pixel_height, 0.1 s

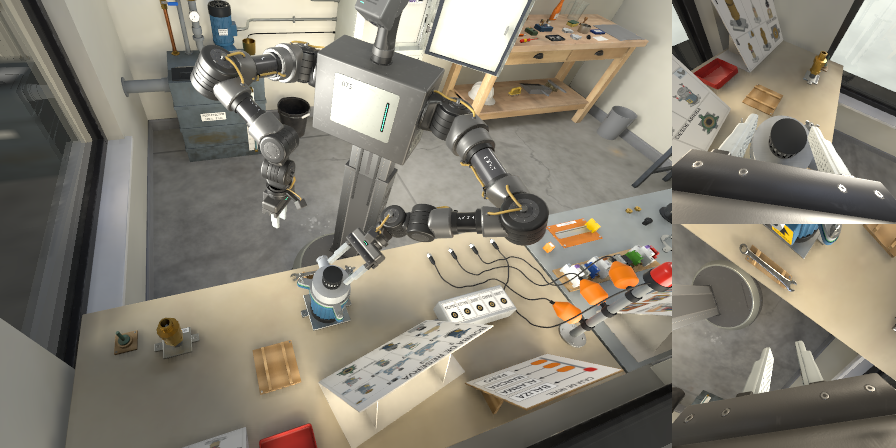R -89 843 715, 0 100 0, -41 0 -91, 32. L 101 830 533, -69 57 -45, -55 -1 84, 71. Base. Camera 1082, 8 76 64, 99 -11 0

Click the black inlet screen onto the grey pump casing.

R278219239500500500500 L345268289500500500500 B500500500
